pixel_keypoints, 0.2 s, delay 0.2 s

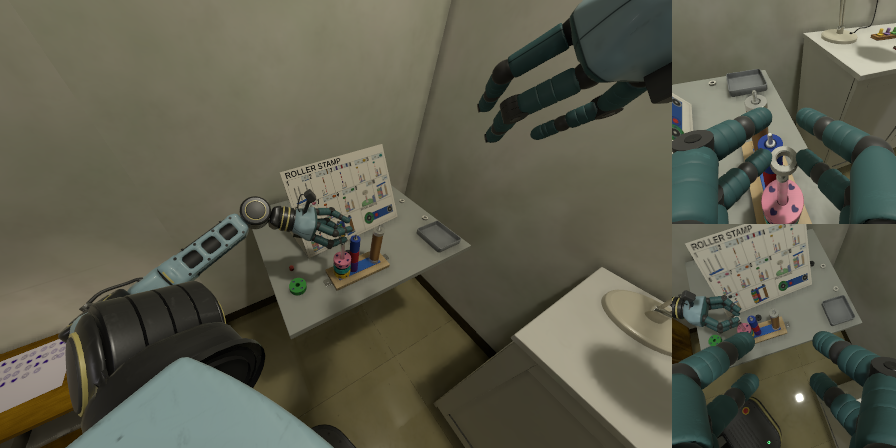R 200 -120 247, -11 14 98, 99 -10 12, 42, tips 19 -29 131, 19 29 131, -19 29 131, -19 -28 131. L 20 15 587, 93 18 32, 13 65 -75, 17, tips 19 17 131, 19 -17 131, -19 -17 131, -19 17 131. Base. Head 40 41. Camera 606, 0 -75 -66

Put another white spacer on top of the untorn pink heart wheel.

R862147499656339501702335498i500500500m500499499r500500500 L463506531508526525504509533t500500501i500500500m500508497r500492498 B500500500
